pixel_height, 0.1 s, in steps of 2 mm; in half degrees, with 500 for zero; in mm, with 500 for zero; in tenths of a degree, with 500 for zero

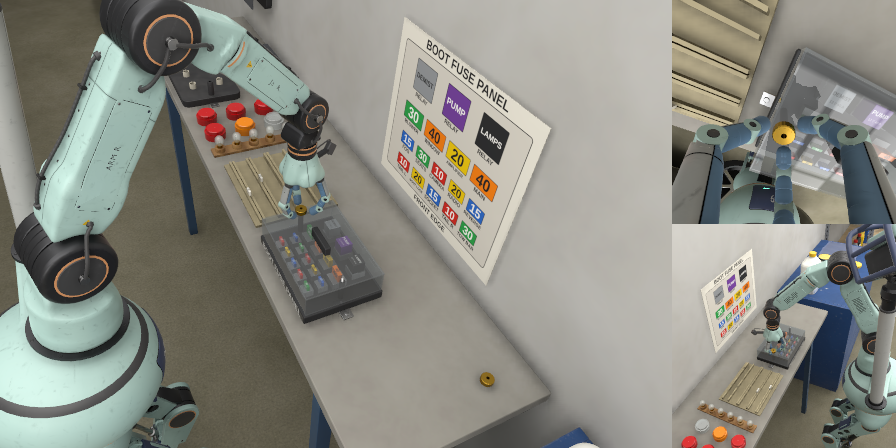R -23 779 869, 1 100 1, 34 0 -94, 35, tips 0 -25 146, 22 13 146, -23 13 146. Base. Camera 1753, 5 69 72, 100 -7 0

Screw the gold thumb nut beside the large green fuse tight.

R300206487500442500501t500500499i500500500m500500500
